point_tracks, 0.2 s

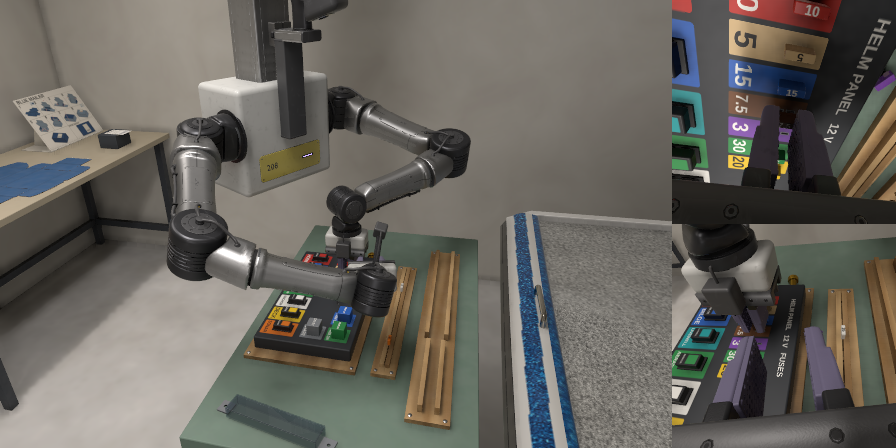R 75 91 1079, 4 -18 98, 100 -3 -5, 33. L 29 110 1235, 3 90 44, 97 8 -23, 11. Base. Camera 705, -2 -90 -44
0: (371.6, 282.0, 0.961)
1: (357.7, 265.7, 1.080)
2: (382.2, 265.2, 1.077)
10: (345.8, 224.0, 1.182)
11: (352.9, 268.4, 1.232)
12: (340.4, 267.1, 1.239)
base: (0.000, 0.000, 0.000)

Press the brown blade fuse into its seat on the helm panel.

0: (371.6, 282.0, 0.961)
1: (357.6, 265.7, 1.080)
2: (382.2, 265.2, 1.077)
10: (345.8, 224.1, 1.182)
11: (350.6, 268.1, 1.233)
12: (342.6, 267.3, 1.238)
